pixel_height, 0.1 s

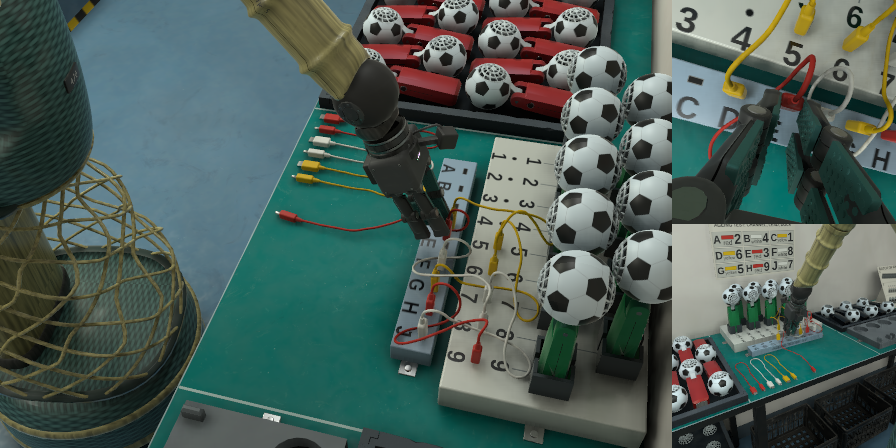R 98 804 762, 39 91 -12, -28 -1 -96, 17. Camera 889, -4 73 69, 100 5 0

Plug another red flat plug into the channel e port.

R430219082500500500492
